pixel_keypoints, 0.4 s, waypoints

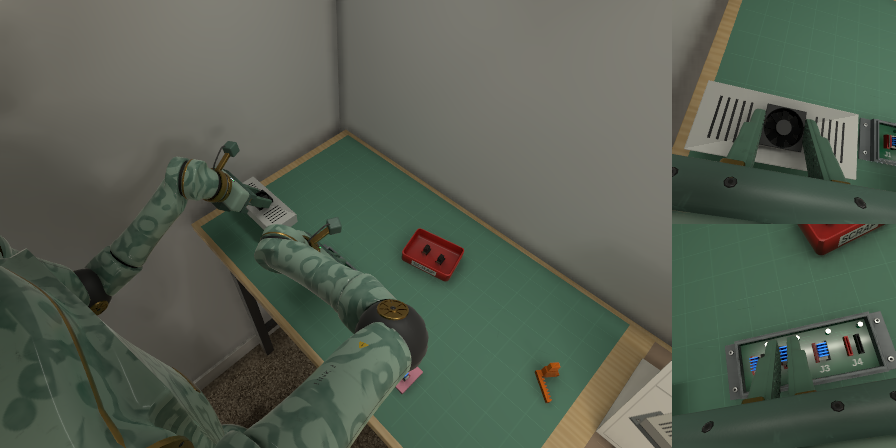R 3 80 929, 49 17 86, 66 57 -49, 9. L -178 -62 990, 51 12 85, 68 55 -49, 39. Base. Camera 832, -3 -63 -78

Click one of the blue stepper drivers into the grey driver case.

R471548506497552503504560508 L385445499430467502417451497 B500500500
